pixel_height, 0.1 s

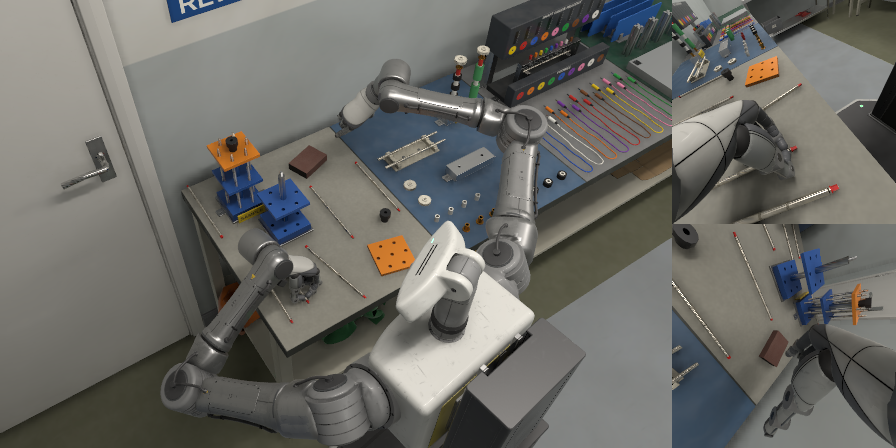R 60 1197 1337, -12 78 61, -78 31 -55, 71, tips 9 -10 133, 17 108 136, 6 47 81, -10 43 71. L -69 1358 850, 1 97 -25, -81 -14 -57, 0, tips 18 -43 123, 19 -60 123, 7 -48 68, -11 -46 61. Base. Camera 1362, 1 78 63, 100 -1 0

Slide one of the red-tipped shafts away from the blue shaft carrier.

R350137147462512493501t500500500i500505498m500500500r500500500 L303297003500500500500t500488495i502511495m500500500r500500500
